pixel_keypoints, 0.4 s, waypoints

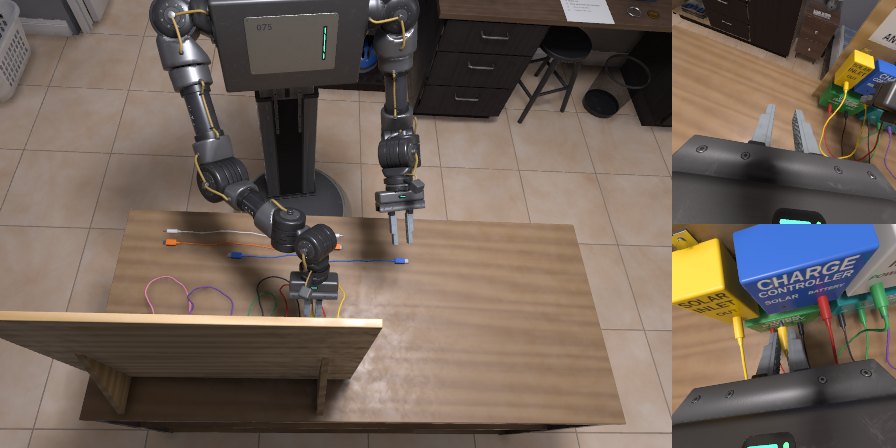R -57 228 1092, -6 89 46, -100 -3 -6, 12. L 162 37 1106, 9 98 15, -98 11 -14, 25. Base. Camera 1261, 7 -46 -89

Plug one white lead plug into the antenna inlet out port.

R475581497478643495469644496 L561448500 B500500500
